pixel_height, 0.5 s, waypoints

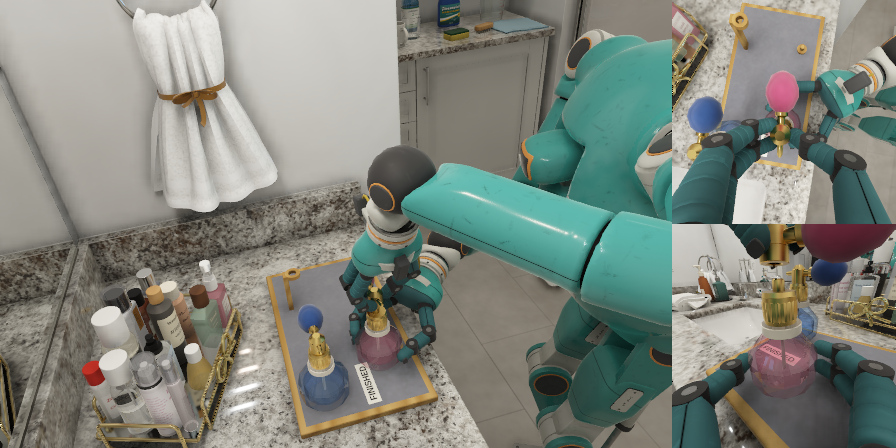R 9 592 562, -58 16 -80, -81 0 59, 66, tips 0 -43 145, 12 40 147, -12 40 147. L 11 487 553, -13 94 32, 93 1 36, 10, tips 0 13 144, 12 -15 146, -12 -14 146. Base. Camera 633, -5 55 83, 100 10 0

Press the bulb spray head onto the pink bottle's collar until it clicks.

R379341041500500500485t500517498i500487498m500487499 L377296137494500505490t500466477i500529485m500527485 B500500500
